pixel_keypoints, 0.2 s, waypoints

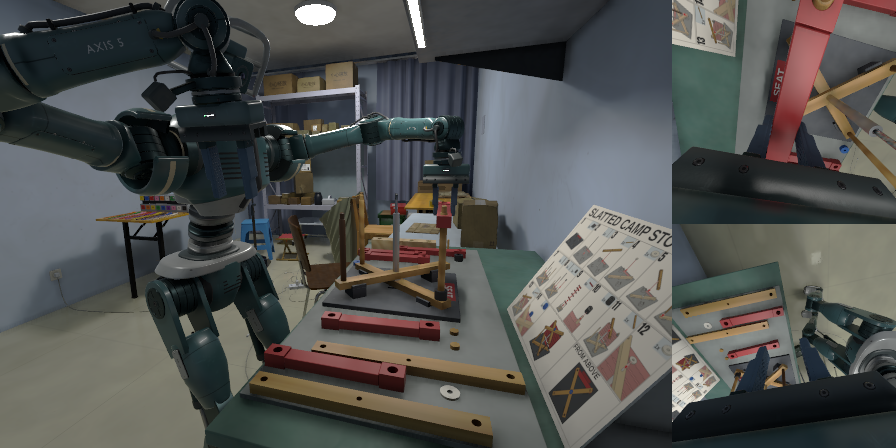R -151 -52 482, 7 92 38, -96 -4 28, 43. L 284 -34 851, 2 98 20, -95 -4 31, 31. Base. Camera 375, -3 -98 -19

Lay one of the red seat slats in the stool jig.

L608422505602491499610490510 B500500500
